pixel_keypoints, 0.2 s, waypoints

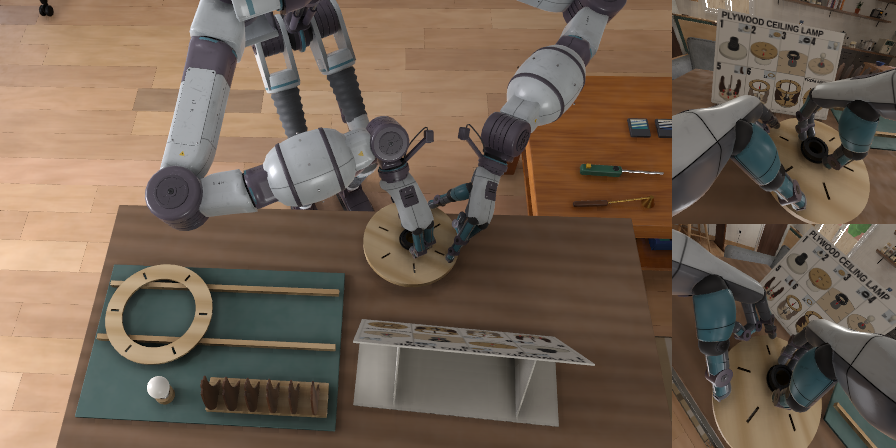R 173 23 1500, 4 51 86, 35 80 -49, 46, tips 20 24 153, 34 90 155, 9 91 155. L 243 12 1509, -60 51 62, -20 -84 51, 85, tips 22 13 152, 22 -130 153, 8 -54 93. Base. Camera 1394, -4 -51 -86

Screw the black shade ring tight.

R579472500568495502582535499t501495500i500507500m500506500 L644464500599480498612534501t500500500i500500500m500500500 B500500500
